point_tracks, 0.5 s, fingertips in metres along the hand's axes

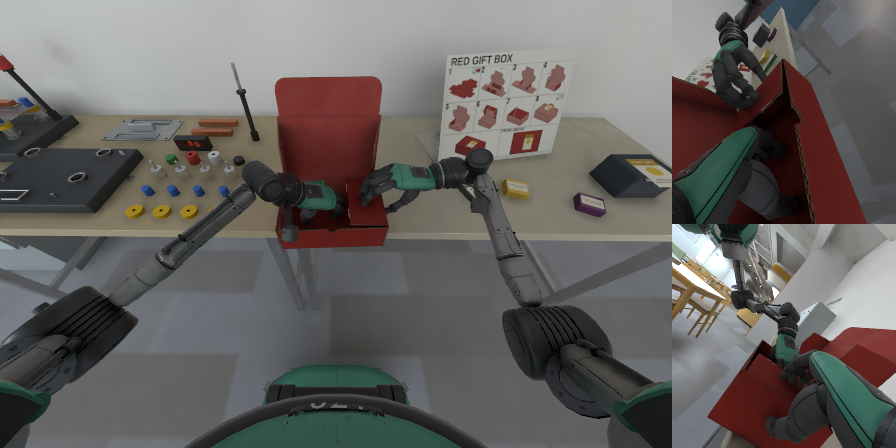R 97 -45 538, -59 50 63, -80 -32 -50, 56, tips 15 11 125, 21 82 125, 4 84 125, -13 83 122, -27 82 109. L -38 -16 588, -7 39 92, -94 28 -19, 61, tips 12 -9 125, 19 -82 125, 4 -89 125, -12 -90 122, -27 -91 108. Base. Head 0 45. Camera 1276, 0 -61 -80
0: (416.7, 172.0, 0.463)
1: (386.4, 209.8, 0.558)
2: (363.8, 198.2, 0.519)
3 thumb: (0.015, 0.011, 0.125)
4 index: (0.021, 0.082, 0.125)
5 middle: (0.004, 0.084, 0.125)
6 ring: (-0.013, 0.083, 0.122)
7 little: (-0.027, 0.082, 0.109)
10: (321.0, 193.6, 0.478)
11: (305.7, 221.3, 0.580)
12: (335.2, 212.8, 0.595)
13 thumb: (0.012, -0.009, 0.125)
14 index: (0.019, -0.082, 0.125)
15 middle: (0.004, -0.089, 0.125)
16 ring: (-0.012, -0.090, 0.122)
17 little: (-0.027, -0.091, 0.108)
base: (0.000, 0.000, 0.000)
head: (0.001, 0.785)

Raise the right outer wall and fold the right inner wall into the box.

0: (404.1, 174.5, 0.469)
1: (381.8, 211.7, 0.564)
2: (364.6, 206.9, 0.546)
3 thumb: (0.016, 0.021, 0.124)
4 index: (0.021, 0.074, 0.125)
5 middle: (0.004, 0.078, 0.124)
6 ring: (-0.013, 0.074, 0.122)
7 little: (-0.028, 0.076, 0.109)
10: (321.3, 197.0, 0.487)
11: (304.3, 224.6, 0.587)
12: (336.1, 215.7, 0.605)
13 thumb: (0.015, -0.006, 0.124)
14 index: (0.021, -0.088, 0.126)
15 middle: (0.004, -0.088, 0.125)
17 little: (-0.027, -0.091, 0.109)
